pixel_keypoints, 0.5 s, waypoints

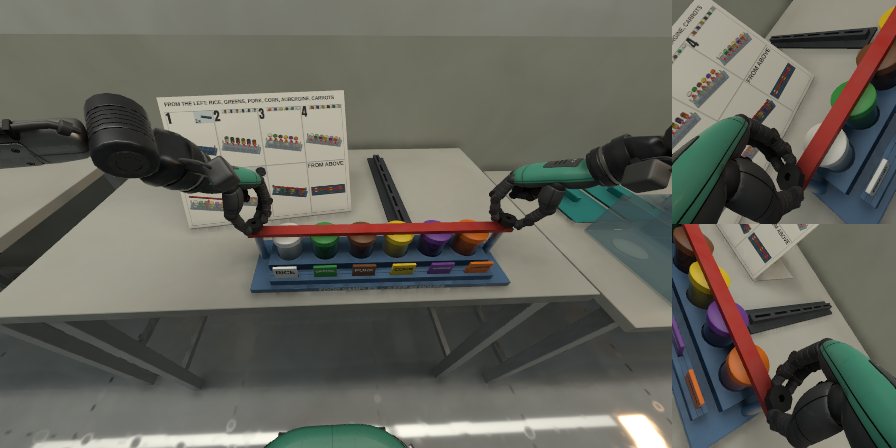R 336 -12 434, 0 72 70, -61 -55 57, 22, tips 15 28 124, 25 65 125, 6 65 125, -10 41 58, -21 40 53. L -154 -4 420, 0 73 68, -43 62 -66, 22, tips 17 -26 124, 24 -62 125, 7 -64 124, -10 -40 59, -21 -40 53. Base. Head -2 34. Camera 411, 1 -72 -70

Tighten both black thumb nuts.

R711406501673497505669483494t504529489i496484494m499484494r499501499l500501498 L398407505410495533425492476t500470489i498513496m499511496r500499498l500499499 B500500500 E501499
